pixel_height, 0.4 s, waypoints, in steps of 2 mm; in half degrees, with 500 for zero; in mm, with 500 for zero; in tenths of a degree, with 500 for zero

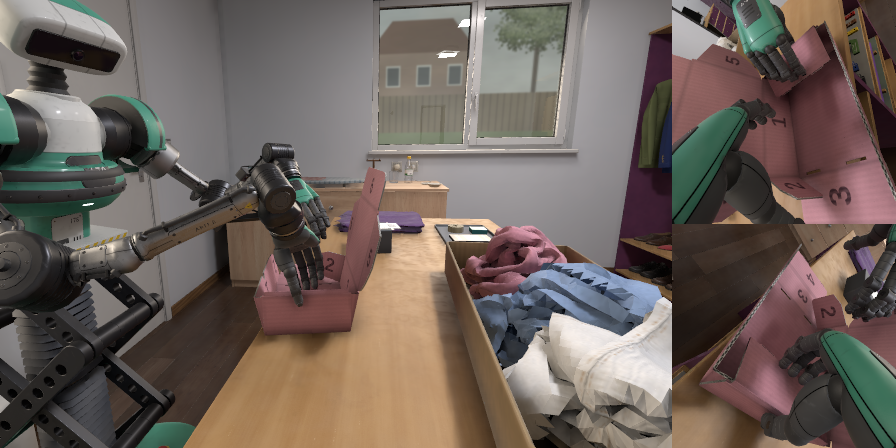R -70 261 624, 23 97 -7, -5 8 100, 53, tips 16 13 124, 21 82 125, 4 79 125, -13 75 122, -28 77 109. L -79 210 836, 22 97 7, -36 1 93, 96, tips 15 29 113, 21 -123 113, 4 -124 114, -12 -124 110, -29 -120 90. Base. Camera 1131, 0 21 98, 100 1 0

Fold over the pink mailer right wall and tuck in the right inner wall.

R299293433499500500497t500502500i500498500m500500500r500500500l500500500 L299232464490436515500t500500500i500501501m500500500r500500500l500500500
